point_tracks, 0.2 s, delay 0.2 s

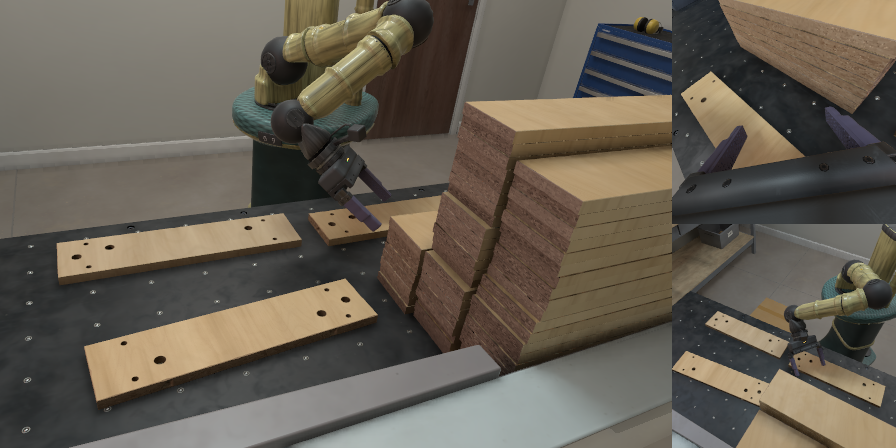R 79 -29 993, 71 68 19, -23 48 -85, 110. Camera 1402, 10 -86 -51
0: (332.1, 161.7, 0.970)
1: (383.0, 192.2, 1.048)
2: (371.6, 223.9, 0.938)

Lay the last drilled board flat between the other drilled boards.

0: (346.7, 161.1, 0.980)
1: (386.2, 183.1, 1.084)
2: (397.1, 215.9, 0.974)
